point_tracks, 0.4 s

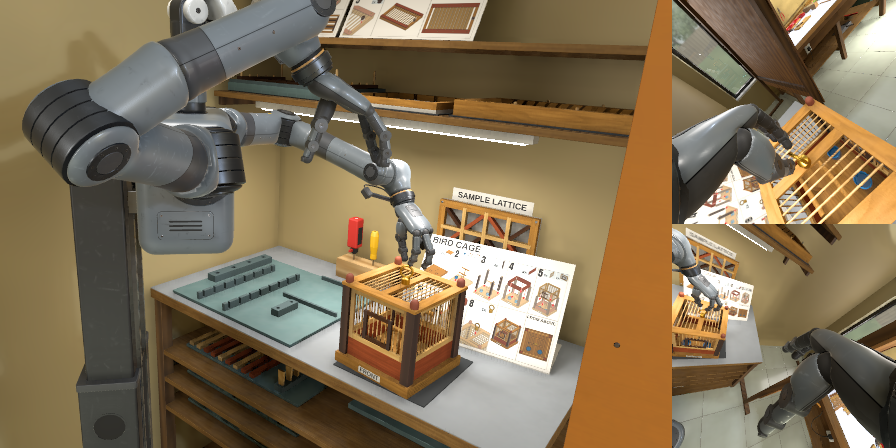R 12 -111 881, -6 96 29, 98 -1 22, 96, tips 17 -13 122, 29 106 123, 6 107 125, -18 107 121. L 183 86 1355, -6 95 30, -58 -27 77, 28, tips 16 -32 123, 25 -62 124, 6 -91 125, -14 -43 56. Camera 1588, 6 -96 -29
0: (347.3, 78.9, 0.846)
1: (307.5, 154.4, 0.868)
2: (376.8, 155.7, 0.893)
3: (0.017, -0.013, 0.122)
4: (0.029, 0.106, 0.123)
5: (0.006, 0.107, 0.125)
6: (-0.018, 0.107, 0.121)
10: (412.8, 211.2, 1.319)
11: (401.5, 254.1, 1.373)
12: (414.7, 260.3, 1.336)
13: (0.016, -0.032, 0.123)
14: (0.025, -0.062, 0.124)
15: (0.006, -0.091, 0.125)
16: (-0.014, -0.043, 0.056)

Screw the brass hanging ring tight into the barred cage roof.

0: (347.6, 78.9, 0.846)
1: (307.8, 154.4, 0.868)
2: (377.1, 155.7, 0.894)
4: (0.029, 0.106, 0.124)
10: (412.2, 211.4, 1.320)
11: (398.1, 256.1, 1.361)
12: (417.2, 259.0, 1.348)
16: (-0.013, -0.043, 0.056)
